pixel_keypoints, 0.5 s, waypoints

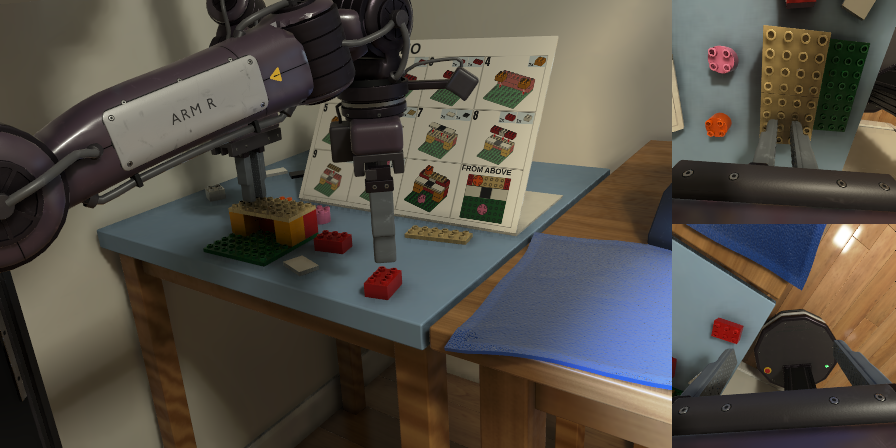R 49 4 670, 9 93 35, -3 35 -94, 110. L -131 -52 1022, 9 93 35, -59 33 -74, 14. Base. Camera 1129, -9 -93 -35

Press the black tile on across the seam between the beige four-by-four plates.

R537335500543473500548541500 L403327510400445498428428522 B500500500
